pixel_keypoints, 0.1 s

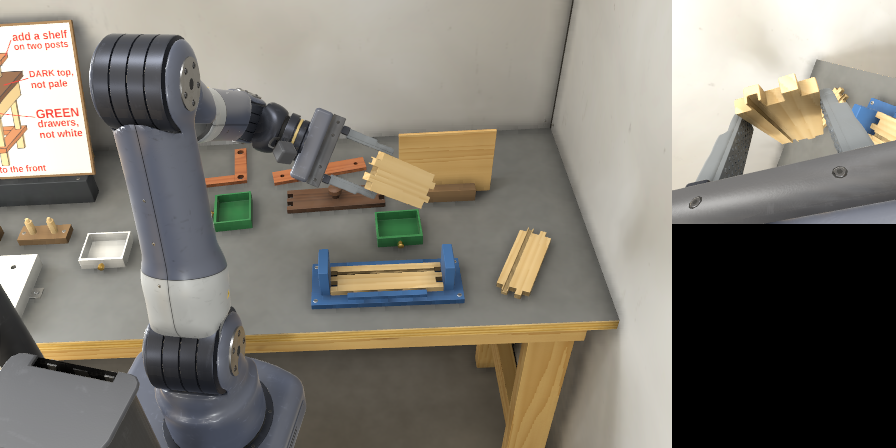R 62 -80 1084, 93 37 4, -37 92 9, 59. Base. Camera 984, -6 -72 -69

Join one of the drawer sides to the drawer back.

R476373493557385505541448495 B500500500
